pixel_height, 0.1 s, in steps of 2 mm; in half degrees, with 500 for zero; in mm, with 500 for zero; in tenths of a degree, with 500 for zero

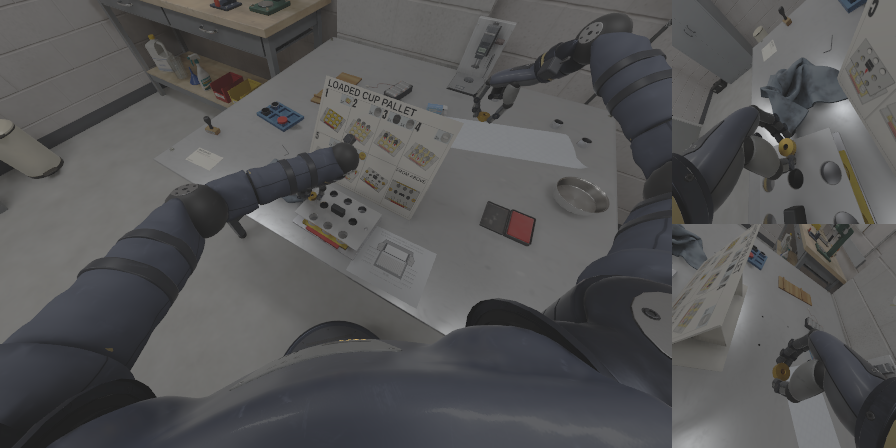R 407 373 573, 0 100 0, -60 0 80, 23, tips 14 27 124, 23 64 125, 7 67 126, -10 42 56, -22 41 51. L -74 557 441, 0 100 0, 93 0 -36, 26, tips 15 -26 124, 23 -68 125, 6 -68 125, -9 -40 66, -21 -39 60. Base. Camera 1357, 0 86 51, 100 0 0

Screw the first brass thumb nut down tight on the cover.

R484114492500500500485t501510498i500495498m500494498r500499500l501499501 L311194400500513500482t502483496i499506499m500507498r500500497l501500497 B500500500
